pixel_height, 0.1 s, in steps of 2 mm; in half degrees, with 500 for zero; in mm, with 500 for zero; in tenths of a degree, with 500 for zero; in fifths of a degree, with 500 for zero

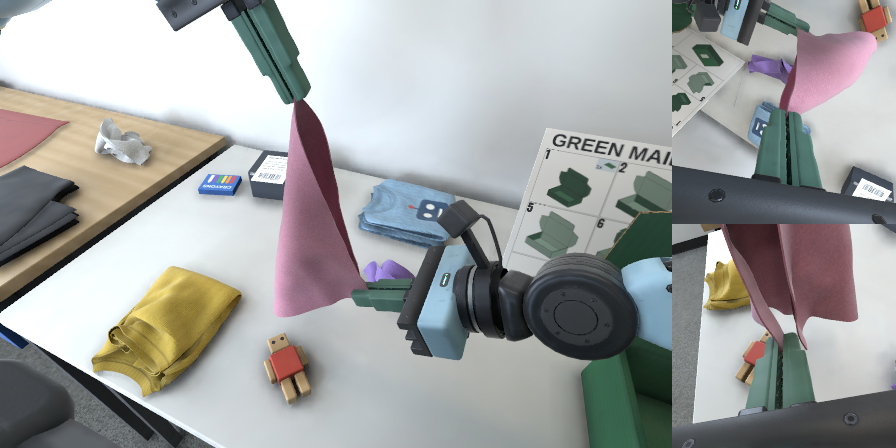R 35 325 243, -77 50 41, 46 -2 89, 2. L -38 97 294, 42 91 1, -89 40 23, 1. Base. Head 23 41. Camera 1274, 0 66 75, 100 0 0

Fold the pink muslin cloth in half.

R379297478498501494499 L290091586493489499499 B500500500
